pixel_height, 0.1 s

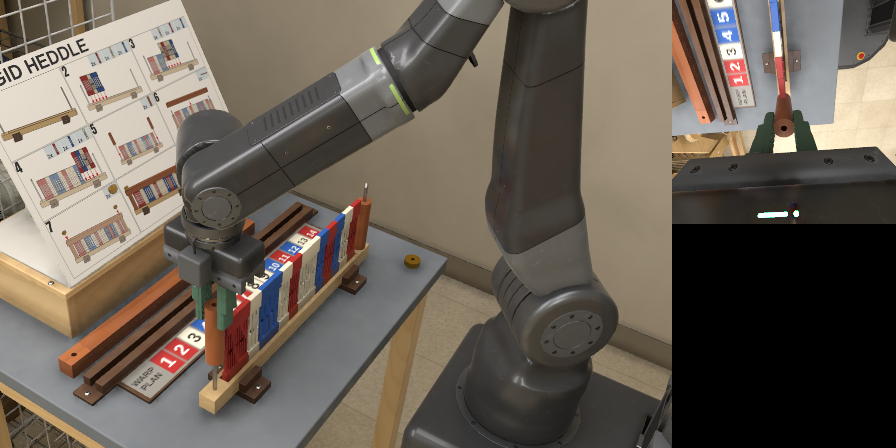R -90 628 681, 0 100 0, 86 0 -51, 21. Base. Camera 801, 5 58 81, 100 -9 0

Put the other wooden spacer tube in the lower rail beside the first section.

R213332139500500500479 B500500500
